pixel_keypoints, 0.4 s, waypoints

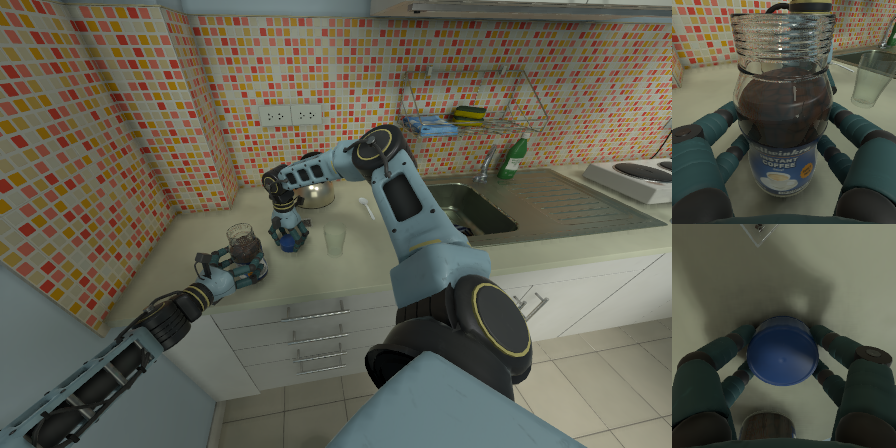R -148 58 725, 1 79 62, 89 27 -36, 48, tips 19 -33 132, 19 31 131, -19 31 131, -19 -34 132. L -236 89 589, 35 -43 83, 93 22 -28, 71, tips 19 43 131, 19 -44 131, -19 -40 131, -19 39 131. Camera 511, 0 -79 -62

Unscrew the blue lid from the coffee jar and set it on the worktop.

R448480500437516515470535484t499468500i500534500m500533500r500469500 L373596500422555504398543497t500463491i500557479m500554477r500446477
